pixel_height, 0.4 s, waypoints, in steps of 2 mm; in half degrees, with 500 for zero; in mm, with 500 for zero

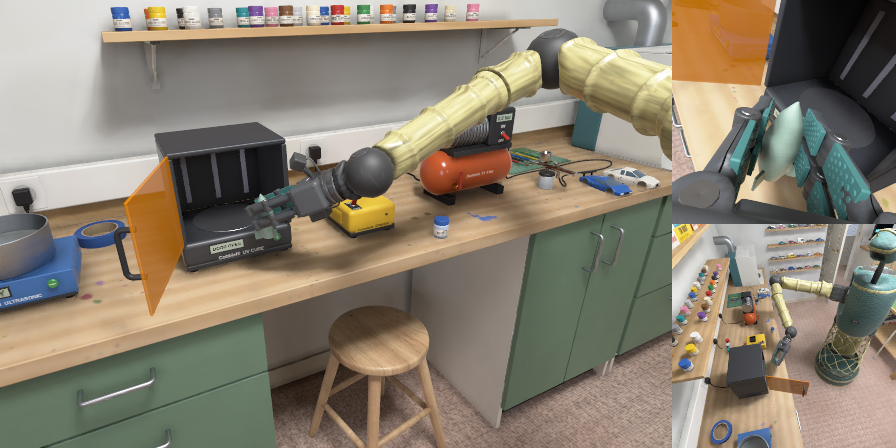R -150 336 800, -88 41 24, 27 1 96, 32. Camera 1278, -1 41 91, 100 2 0

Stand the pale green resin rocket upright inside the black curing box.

R246214470506555511497
